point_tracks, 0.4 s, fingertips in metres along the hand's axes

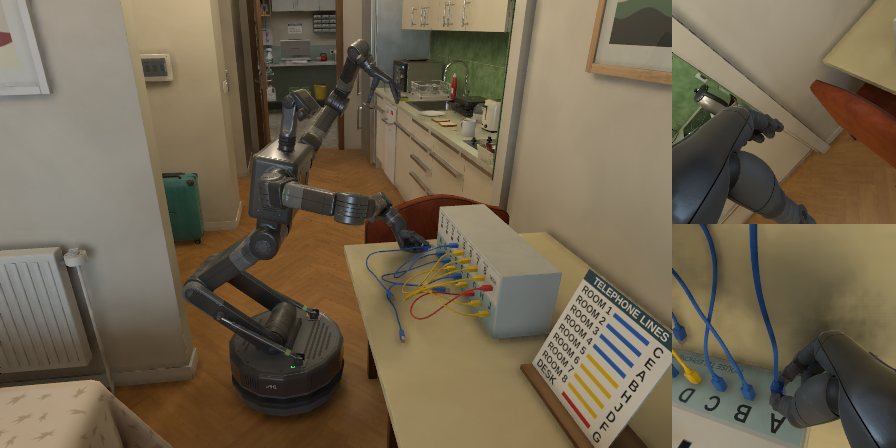R 309 76 1571, 82 24 -52, -2 92 39, 0, tips 15 37 124, 16 58 125, 7 45 62, -10 43 56, -22 41 51. L 195 -512 1880, 2 92 40, -99 -5 15, 96, tips 15 12 123, 21 -106 124, 4 -106 125, -13 -107 122, -28 -104 102. Base. Camera 1557, -2 -92 -40
0: (393.3, 235.9, 1.633)
1: (424.3, 242.2, 1.567)
2: (423.7, 247.4, 1.575)
3 thumb: (0.015, 0.037, 0.124)
4 index: (0.016, 0.058, 0.125)
5 middle: (0.007, 0.045, 0.062)
6 ring: (-0.010, 0.043, 0.056)
7 little: (-0.022, 0.041, 0.051)
10: (382.7, 69.1, 1.832)
11: (368.0, 99.5, 1.889)
12: (396.0, 99.7, 1.872)
13 thumb: (0.015, 0.012, 0.123)
14 index: (0.021, -0.106, 0.124)
15 middle: (0.004, -0.106, 0.125)
16 ring: (-0.013, -0.107, 0.122)
17 little: (-0.028, -0.104, 0.102)
base: (0.000, 0.000, 0.000)

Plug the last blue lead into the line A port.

0: (395.4, 236.7, 1.634)
1: (426.6, 243.0, 1.568)
2: (426.0, 248.3, 1.576)
3 thumb: (0.019, 0.064, 0.112)
4 index: (0.022, 0.030, 0.111)
5 middle: (0.006, 0.045, 0.063)
7 little: (-0.021, 0.041, 0.051)
10: (382.6, 69.1, 1.832)
11: (367.8, 99.4, 1.889)
12: (395.9, 99.6, 1.872)
